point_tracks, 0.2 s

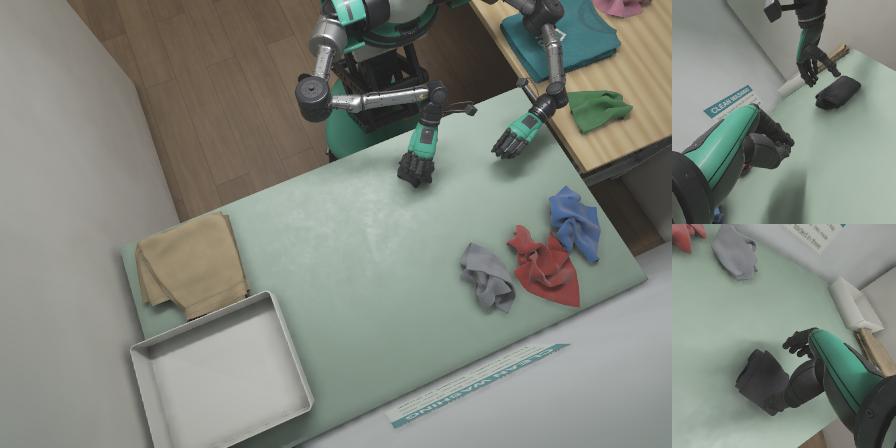R 265 -193 1218, 2 30 95, -21 94 -29, 84, tips 14 -3 124, 21 96 125, 4 96 125, -13 97 122, -27 97 106. L 499 -229 1236, -39 61 69, 61 -39 69, 0, tips 12 -43 123, 22 -50 125, 3 -51 125, -12 -50 122, -27 -53 109. Base. Camera 1206, -2 -29 -96
0: (430.1, 140.4, 1.103)
1: (424.3, 144.8, 1.233)
2: (419.3, 175.2, 1.203)
3: (0.014, -0.003, 0.124)
4: (0.021, 0.096, 0.125)
5: (0.004, 0.096, 0.125)
6: (-0.013, 0.097, 0.122)
7: (-0.027, 0.097, 0.106)
10: (524.0, 118.5, 1.154)
11: (497.2, 148.3, 1.243)
12: (495.0, 149.9, 1.229)
13: (0.012, -0.043, 0.123)
14: (0.022, -0.050, 0.125)
15: (0.003, -0.051, 0.125)
16: (-0.012, -0.050, 0.122)
17: (-0.027, -0.053, 0.109)
base: (0.000, 0.000, 0.000)

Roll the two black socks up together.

0: (428.8, 140.9, 1.116)
1: (424.2, 144.9, 1.247)
2: (417.1, 176.6, 1.214)
3: (0.015, -0.007, 0.124)
4: (0.021, 0.100, 0.125)
5: (0.004, 0.100, 0.125)
6: (-0.013, 0.101, 0.122)
7: (-0.027, 0.100, 0.104)
13: (0.012, -0.045, 0.122)
14: (0.022, -0.049, 0.126)
15: (0.004, -0.051, 0.126)
16: (-0.012, -0.051, 0.122)
